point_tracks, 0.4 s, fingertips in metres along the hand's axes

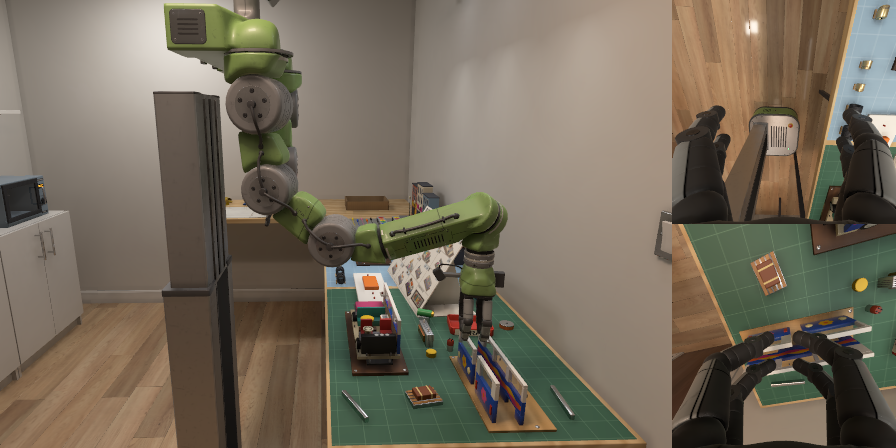R 292 227 953, 0 97 23, 17 -23 96, 20, tips 18 -18 146, 18 18 147, -18 18 146, -18 -18 147. L -190 -8 1722, 0 97 23, 100 -1 5, 126, tips 18 74 147, 18 -74 147, -18 -74 147, -18 74 147. Base. Camera 1407, 0 -97 -24
0: (476.3, 276.4, 0.925)
1: (473.2, 333.9, 0.934)
2: (470.8, 325.4, 0.972)
3 thumb: (0.018, -0.018, 0.146)
4 index: (0.018, 0.018, 0.147)
5 middle: (-0.018, 0.018, 0.146)
6 ring: (-0.018, -0.018, 0.147)
10: (284.9, 190.1, 1.695)
11: (304.7, 220.7, 1.726)
12: (266.7, 221.1, 1.719)
13 thumb: (0.018, 0.074, 0.147)
14 index: (0.018, -0.074, 0.147)
15 middle: (-0.018, -0.074, 0.147)
16 ring: (-0.018, 0.074, 0.147)
base: (0.000, 0.000, 0.000)

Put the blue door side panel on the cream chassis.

0: (488.6, 280.5, 0.911)
1: (490.7, 338.5, 0.921)
2: (477.6, 330.2, 0.957)
10: (284.8, 190.1, 1.695)
11: (304.6, 220.7, 1.726)
12: (266.6, 221.1, 1.719)
